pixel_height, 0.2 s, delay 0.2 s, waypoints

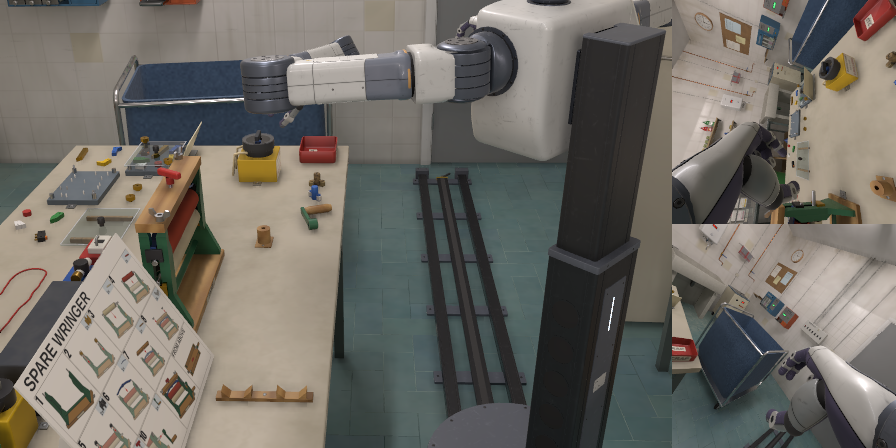R 363 549 2167, -30 87 39, -53 -50 69, 52, tips 15 13 124, 24 80 125, 7 80 125, -10 40 66, -22 39 59. L -142 575 1686, -54 82 -17, 52 17 -84, 24, tips 14 -19 124, 15 -74 126, 6 -43 75, -10 -40 66, -22 -39 60. Base. Camera 882, -1 45 89, 100 2 0

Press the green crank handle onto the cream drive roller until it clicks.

R467048333500500500501t500500500i500501500m500500500r500500500l500500500 L293146217495512503500t500500500i500500500m500500499l500499500 B500500500
